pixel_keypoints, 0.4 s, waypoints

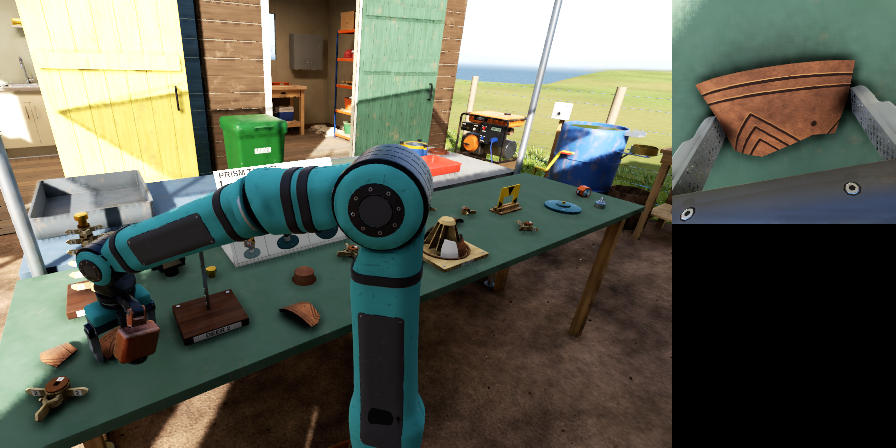R -462 257 812, -14 86 49, 64 -30 71, 100. Base. Camera 599, 3 -91 -41

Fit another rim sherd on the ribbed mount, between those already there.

R282598496263679503315643490 B500500500
